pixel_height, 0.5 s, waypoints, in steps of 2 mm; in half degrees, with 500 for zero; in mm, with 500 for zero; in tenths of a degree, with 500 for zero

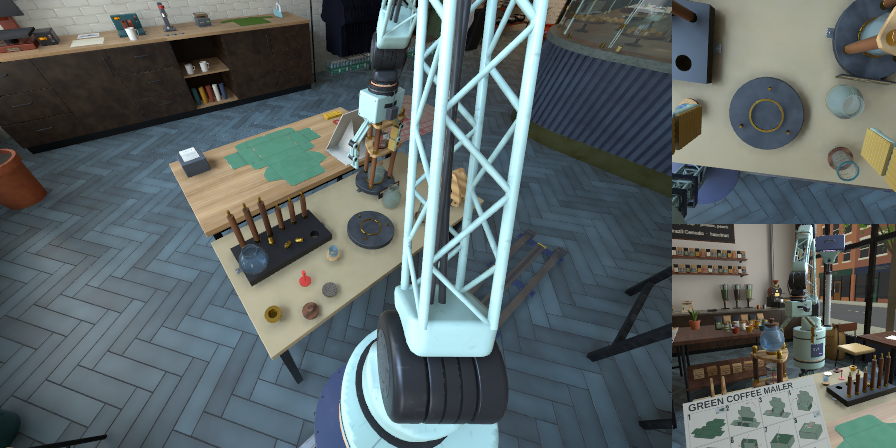R 142 530 801, 0 100 0, 80 0 60, 176. Base. Camera 1581, 0 75 66, 100 0 0

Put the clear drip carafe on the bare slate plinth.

R373157525500500500501 B499368501
